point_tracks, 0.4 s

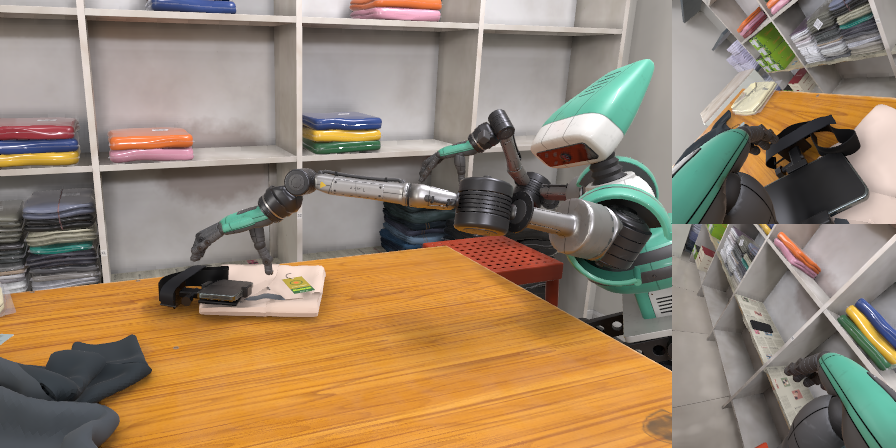R 293 -110 1638, -20 92 35, -89 -32 33, 96, tips 15 -12 123, 21 106 124, 4 106 125, -13 107 122, -28 104 102. L -201 79 1167, -20 94 27, 97 22 -6, 96, tips 15 24 117, 21 -117 117, 4 -118 118, -13 -118 115, -28 -115 94. Camera 484, 1 -96 -27
0: (453.0, 141.0, 1.595)
1: (461.6, 189.2, 1.619)
2: (421.7, 176.8, 1.657)
3: (0.015, -0.012, 0.123)
4: (0.021, 0.106, 0.124)
5: (0.004, 0.106, 0.125)
6: (-0.013, 0.107, 0.122)
7: (-0.028, 0.104, 0.102)
10: (242.2, 205.0, 1.135)
11: (261.2, 269.7, 1.164)
12: (204.3, 256.3, 1.170)
13: (0.015, 0.024, 0.117)
14: (0.021, -0.117, 0.117)
15: (0.004, -0.118, 0.118)
16: (-0.013, -0.118, 0.115)
17: (-0.028, -0.115, 0.094)

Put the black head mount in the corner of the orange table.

0: (452.8, 141.2, 1.596)
1: (461.4, 189.4, 1.619)
2: (421.5, 177.0, 1.657)
10: (235.7, 219.1, 1.145)
11: (254.8, 282.8, 1.174)
12: (198.4, 269.6, 1.181)
15: (0.004, -0.118, 0.119)
16: (-0.013, -0.118, 0.114)
